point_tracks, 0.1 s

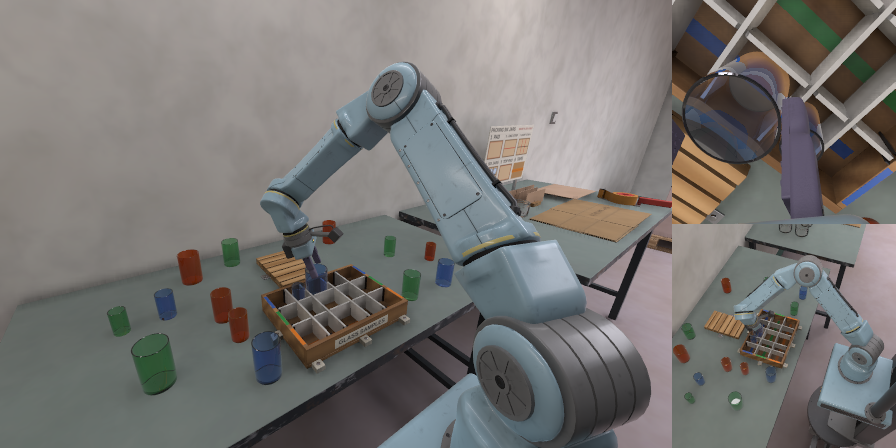R -55 118 735, 33 89 32, -5 35 -93, 64. Base. Camera 476, 1 -94 -35
0: (294.2, 228.0, 0.697)
1: (314.6, 262.8, 0.774)
2: (310.6, 280.2, 0.696)
base: (0.000, 0.000, 0.000)

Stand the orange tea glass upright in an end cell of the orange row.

0: (286.3, 221.1, 0.684)
1: (307.8, 257.2, 0.762)
2: (302.9, 274.3, 0.683)
